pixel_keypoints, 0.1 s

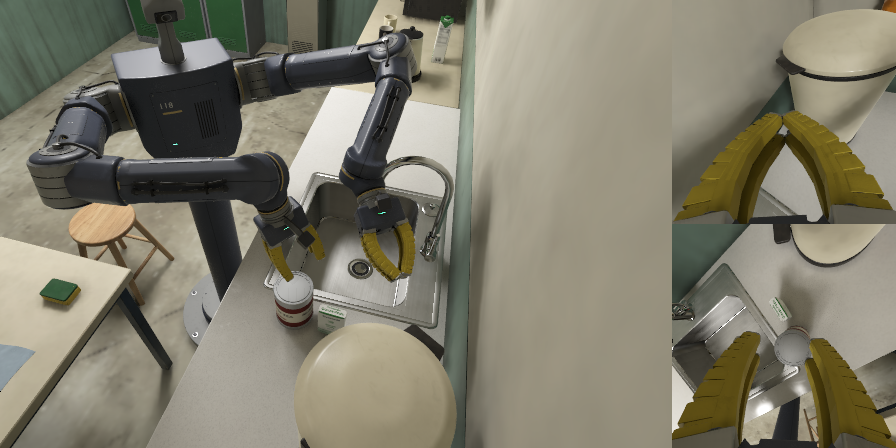R -75 85 868, 26 71 65, -82 52 -24, 60. L 125 105 776, 30 93 -23, -95 26 -17, 0. Camera 1897, 5 -67 -74

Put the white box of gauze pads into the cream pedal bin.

R453514525484555524460585520 L549516499563603493575598496
